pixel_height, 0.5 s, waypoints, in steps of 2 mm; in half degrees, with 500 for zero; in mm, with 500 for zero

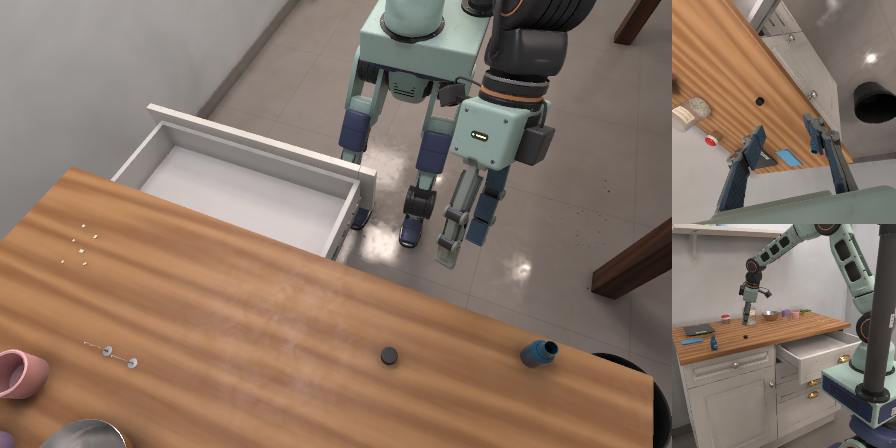R 150 450 230, -12 88 -46, 70 40 60, 67. Camera 1514, -4 87 50, 100 4 0

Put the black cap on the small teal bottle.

R427276516516395575493
